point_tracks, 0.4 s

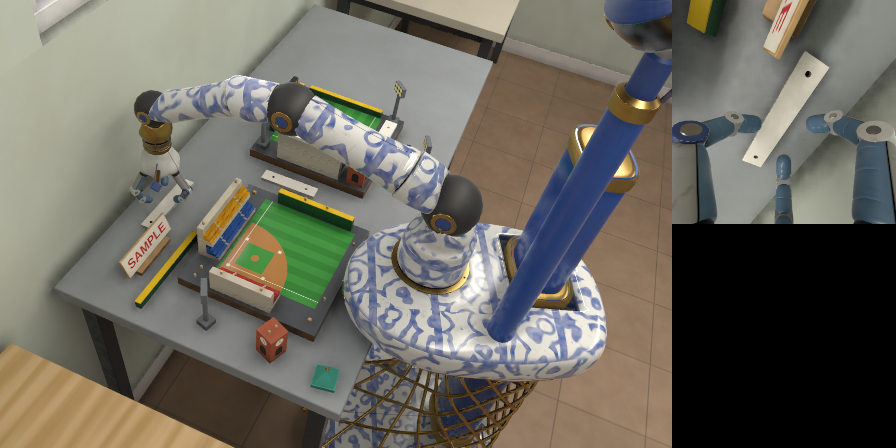R -403 -69 1452, -12 66 74, -91 -37 18, 54, tips 0 -36 137, 30 17 137, -30 17 137. Base. Camera 1934, 12 -66 -74
0: (157.9, 155.4, 1.363)
1: (176.4, 199.1, 1.445)
2: (149.0, 187.8, 1.459)
3: (0.000, -0.036, 0.137)
4: (0.030, 0.017, 0.137)
5: (-0.030, 0.017, 0.137)
base: (0.000, 0.000, 0.000)

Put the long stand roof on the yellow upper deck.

0: (159.0, 163.2, 1.380)
1: (177.3, 206.0, 1.462)
2: (150.0, 194.6, 1.476)
3: (0.000, -0.035, 0.137)
4: (0.031, 0.018, 0.137)
5: (-0.031, 0.017, 0.137)
